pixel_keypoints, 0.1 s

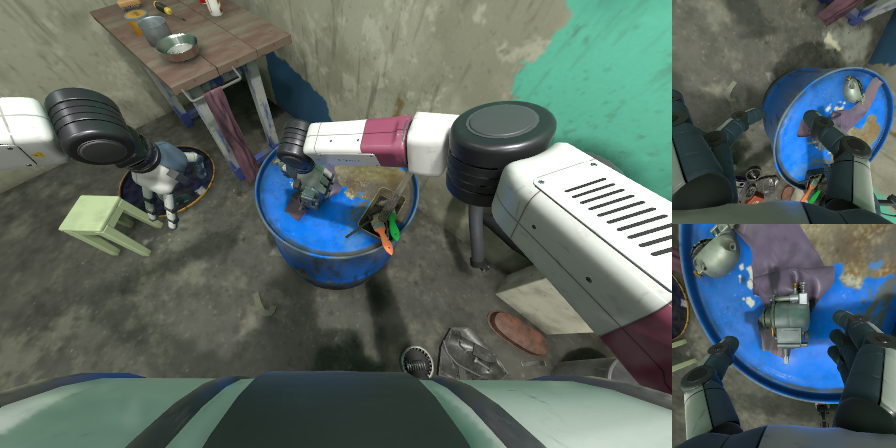R -82 -125 673, -4 12 99, 94 35 -1, 106, tips 0 -63 145, 23 61 146, 0 61 147, -23 61 146. L -336 -91 530, -7 15 99, 48 -86 16, 45, tips 0 32 145, 23 -103 129, 0 -31 146, -23 -100 131. Camera 663, 0 -47 -88

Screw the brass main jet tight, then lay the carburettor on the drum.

R466405446452420455490442455t500500500i500501500m500500500r500500500 L320409500365422501347460499t500500500i500499500m500500500r500497497
